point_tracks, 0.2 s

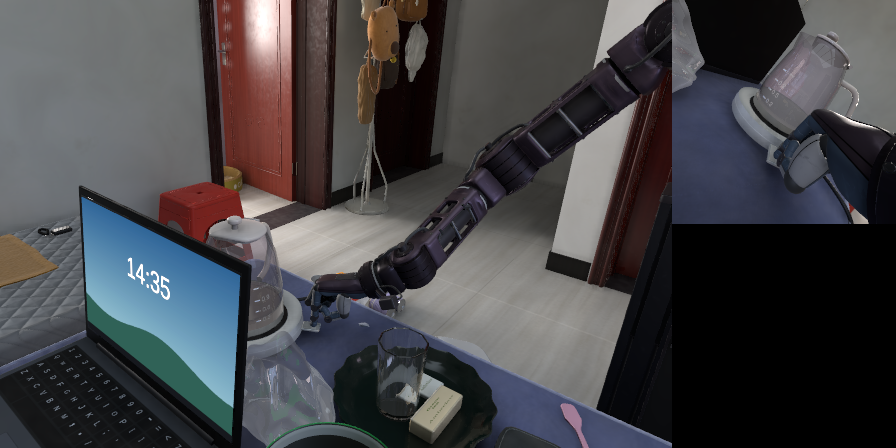R -36 173 837, -43 85 32, -87 -48 11, 0, tips 18 37 67, 15 41 105, 5 37 63, -8 34 55, -19 32 51. Camera 512, 3 -92 -38
0: (344.0, 265.1, 0.798)
1: (319.6, 323.3, 0.836)
2: (309.8, 317.6, 0.838)
3: (0.018, 0.037, 0.067)
4: (0.015, 0.041, 0.105)
5: (0.005, 0.037, 0.063)
6: (-0.008, 0.034, 0.055)
7: (-0.019, 0.032, 0.051)

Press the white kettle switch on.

0: (343.8, 268.8, 0.802)
1: (319.7, 326.6, 0.840)
2: (310.0, 321.0, 0.842)
3: (0.018, 0.037, 0.068)
4: (0.015, 0.040, 0.105)
